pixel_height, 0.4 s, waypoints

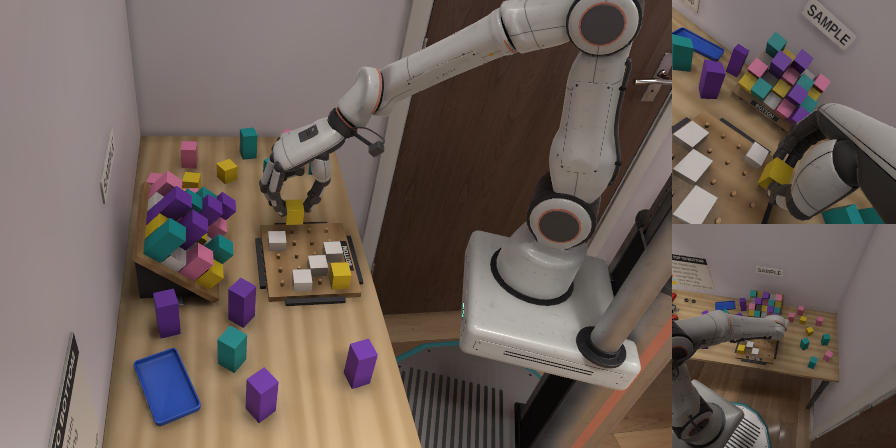R 10 798 962, -2 100 -1, -98 -2 -19, 30, tips 21 41 176, 33 92 178, 8 91 178, -15 61 80, -31 59 72. Base. Camera 892, 8 66 75, 99 -12 0

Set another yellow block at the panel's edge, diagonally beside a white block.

R292207086500501501485t502532489i498484495m500483494r500500500l501500500 B500500500
